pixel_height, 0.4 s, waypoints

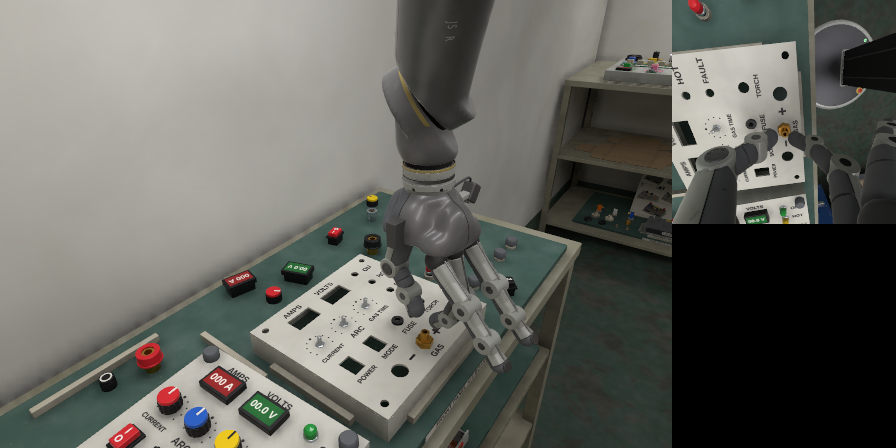R 102 392 478, 3 100 -4, 65 -5 -76, 13, tips 0 -20 175, 30 121 161, 0 16 176, -30 123 158. Base. Camera 501, -2 48 88, 100 5 0

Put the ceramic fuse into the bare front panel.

R441273107500486500499t500500500i500504496m500502501r500501499 B500500500
